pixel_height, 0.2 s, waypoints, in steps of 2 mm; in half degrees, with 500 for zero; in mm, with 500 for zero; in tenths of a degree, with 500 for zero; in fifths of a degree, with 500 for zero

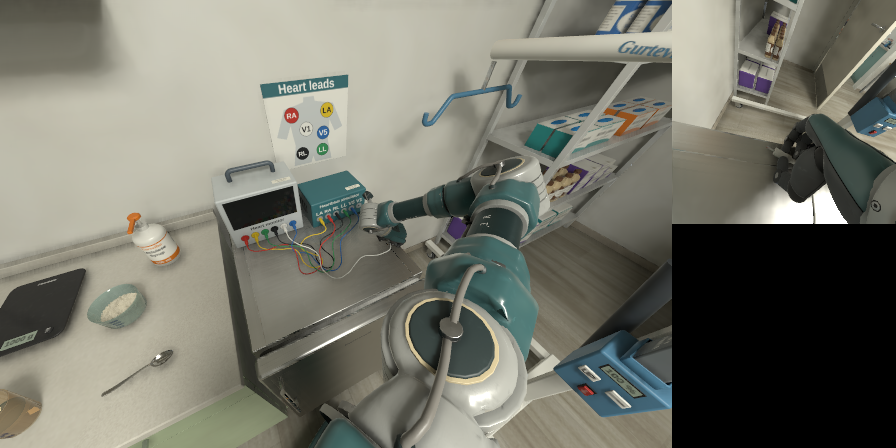R 191 622 551, -5 97 25, 98 1 18, 0, tips 18 35 106, 19 55 108, 6 43 67, -10 40 60, -21 40 54. Base. Head -53 44. Camera 1470, 0 70 71, 100 0 0

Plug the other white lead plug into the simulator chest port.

R387237427t501516491i502484489m500500498r500501498l500501498 B500500500
